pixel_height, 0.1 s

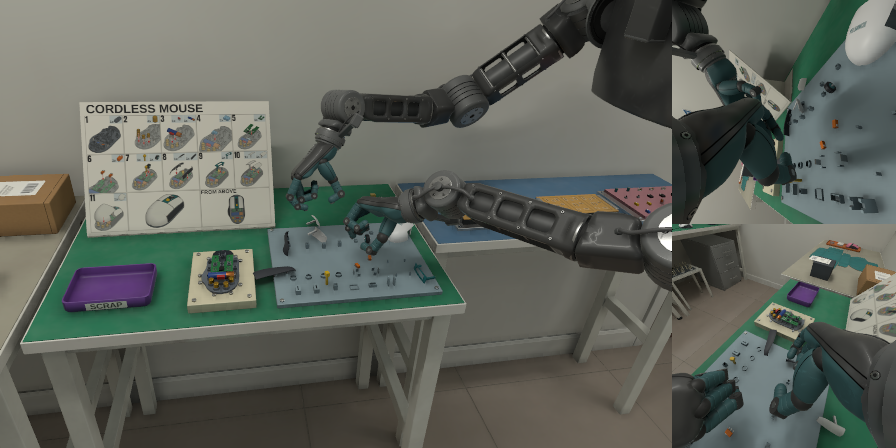R -12 483 895, 28 90 -34, -93 16 -33, 28, tips 16 17 107, 16 77 108, 6 44 74, -10 40 66. L 61 522 822, -55 81 -20, 57 19 -80, 13, tips 17 -27 106, 18 -64 108, 6 -44 74, -10 -40 66. Base. Camera 587, 2 50 87, 100 -5 0

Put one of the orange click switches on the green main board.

R318207105500500499501t500500500i499500500m500500500r500500500 L356252039480511505498t500498499i500502499m500500499r501500499
